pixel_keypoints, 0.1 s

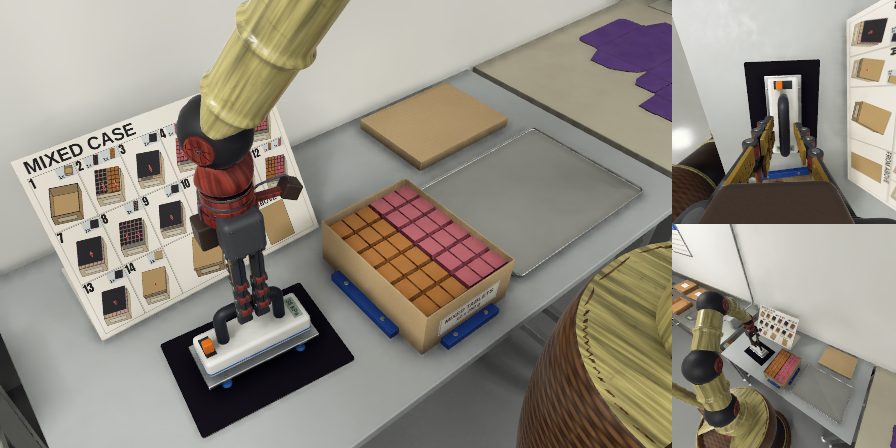R -125 101 830, 1 73 69, -52 -58 62, 31. Base. Camera 778, -1 -72 -69

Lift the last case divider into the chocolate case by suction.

R399515500414617508405597492 B500500500
